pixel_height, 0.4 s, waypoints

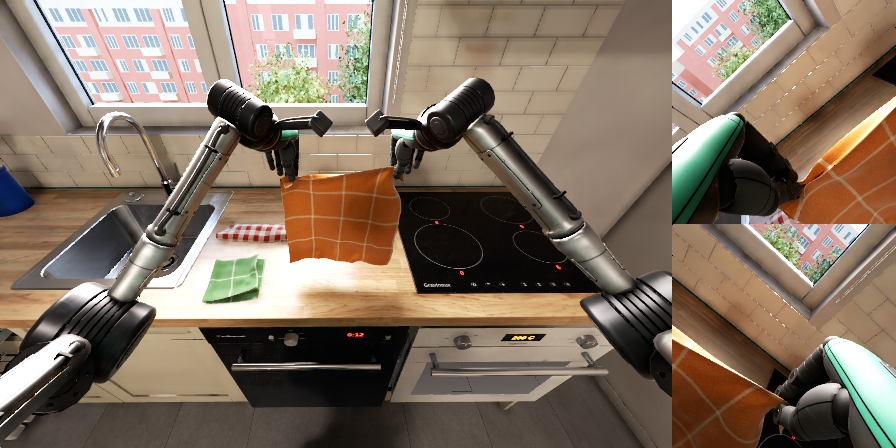R 128 256 493, -3 97 25, -10 -25 96, 0, tips 13 40 125, 20 48 125, 3 47 125, -13 47 121, -28 49 109. L -93 260 493, 2 97 23, -10 23 -97, 0, tips 14 -38 126, 18 -51 126, 3 -48 126, -13 -47 122, -28 -49 110. Base. Head 0 39. Camera 734, 0 63 77, 100 0 0

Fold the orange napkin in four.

R401194473492500499501t505526489i500487494m501494497l500501500 L285194471493500501500t504472488i501514494m501508496r500499500l500499500 B500500500 E501500
